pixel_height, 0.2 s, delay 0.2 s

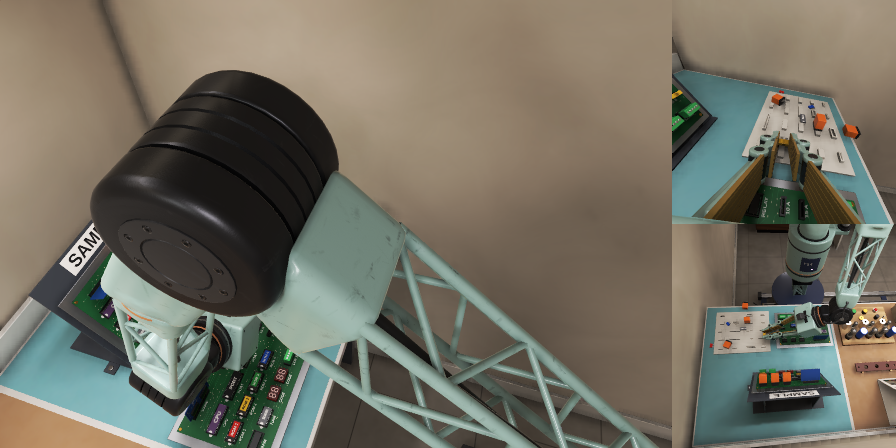R -152 857 536, 26 57 78, 96 -4 -28, 19. Camera 907, -1 77 64, 100 1 0

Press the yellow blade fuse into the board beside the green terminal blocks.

R265291061471488472490
